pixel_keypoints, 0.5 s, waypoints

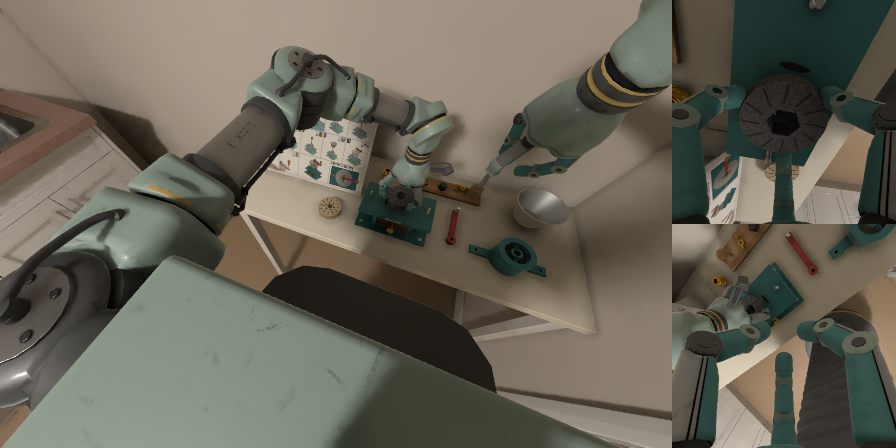R 294 -104 381, 7 23 97, -6 97 -23, 29, tips 0 -23 147, 19 11 146, -19 11 146. L 196 -83 672, 0 53 85, 39 78 -49, 73, tips 0 44 146, 38 -23 146, -39 -23 146. Base. Camera 639, 0 -53 -85

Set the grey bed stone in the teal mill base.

R738332500669386502672429498t500500500i500500501m500500501 L576418513570475518557447506t500468489i461523482m540524481 B500500500
